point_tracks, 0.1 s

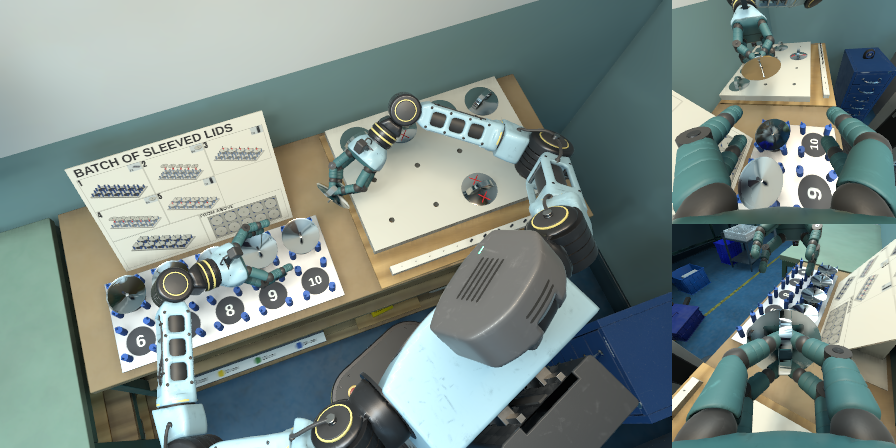R 6 -76 1161, -62 74 26, -71 -67 21, 0, tips 18 -3 130, 19 7 130, -19 5 130, -19 -5 130. L -132 52 1099, 77 -30 57, 48 86 -19, 87, tips 18 52 131, 19 -51 132, -19 -52 132, -19 52 131. Base. Camera 2057, 0 -36 -93
0: (372.5, 145.6, 1.129)
1: (340.9, 191.3, 1.159)
2: (334.3, 185.3, 1.163)
3: (0.018, -0.003, 0.130)
4: (0.019, 0.007, 0.130)
5: (-0.019, 0.005, 0.130)
6: (-0.019, -0.005, 0.130)
10: (219.6, 268.6, 1.031)
11: (283.1, 270.8, 1.089)
12: (259.4, 225.9, 1.109)
13: (0.018, 0.052, 0.131)
14: (0.019, -0.051, 0.132)
15: (-0.019, -0.052, 0.132)
16: (-0.019, 0.052, 0.131)
base: (0.000, 0.000, 0.000)

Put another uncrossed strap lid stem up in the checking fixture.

0: (366.0, 155.8, 1.134)
1: (328.7, 198.0, 1.130)
2: (322.4, 191.6, 1.135)
3: (0.019, 0.016, 0.119)
4: (0.019, -0.021, 0.112)
5: (-0.019, -0.022, 0.112)
6: (-0.019, 0.020, 0.113)
10: (232.1, 261.5, 1.052)
11: (296.9, 251.9, 1.086)
12: (267.2, 211.4, 1.110)
14: (0.019, -0.052, 0.131)
15: (-0.019, -0.052, 0.131)
